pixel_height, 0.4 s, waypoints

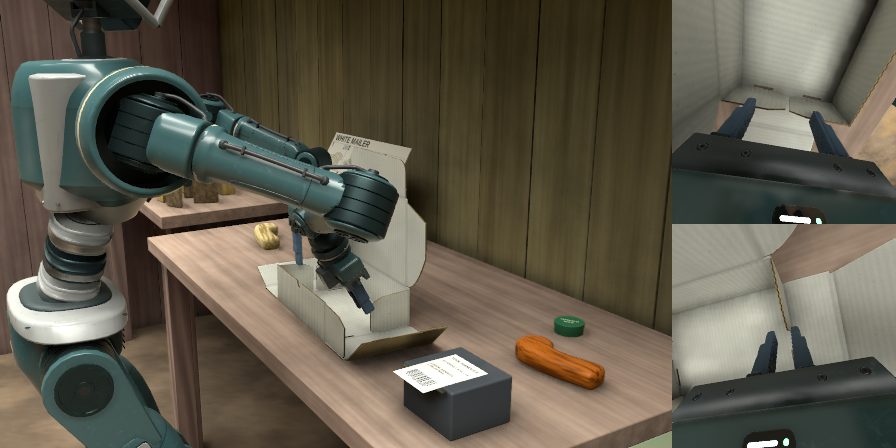R 46 480 1265, 42 87 24, 42 5 -91, 20. L -47 458 1503, 2 100 0, -92 2 -39, 76. Base. Camera 543, 0 25 97, 100 1 0

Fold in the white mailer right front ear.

R346287114509492530493 L315261071499500502501 B500500500
